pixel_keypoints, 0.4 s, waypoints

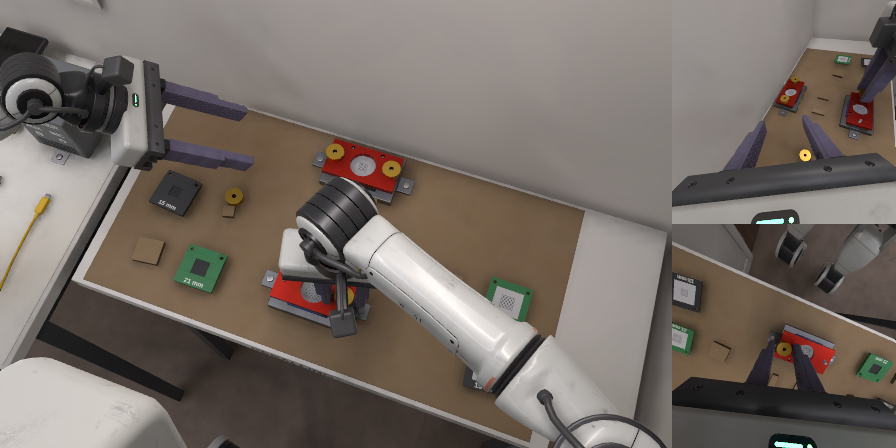R 11 93 822, 4 38 92, -99 -9 7, 33. L -131 -117 843, 78 12 61, 16 91 -38, 67. Camera 844, -4 -38 -92

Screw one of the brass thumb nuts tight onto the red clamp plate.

R504561502519601505495607499 L318339500
